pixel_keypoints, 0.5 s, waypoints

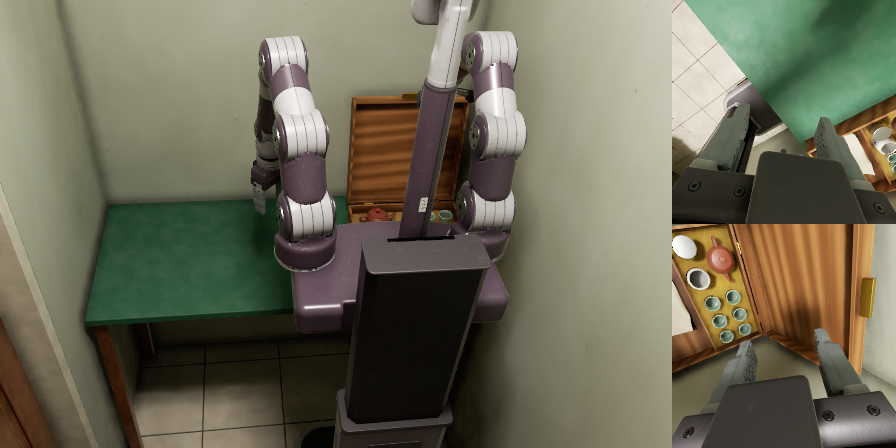R 249 -296 1726, -11 33 94, -9 -94 32, 62. L -171 -60 1638, -6 74 67, 61 -50 61, 70. Base. Camera 1350, 6 -75 -66

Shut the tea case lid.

R590265556581317553578280552 L434409500445452500423477500 B500500500
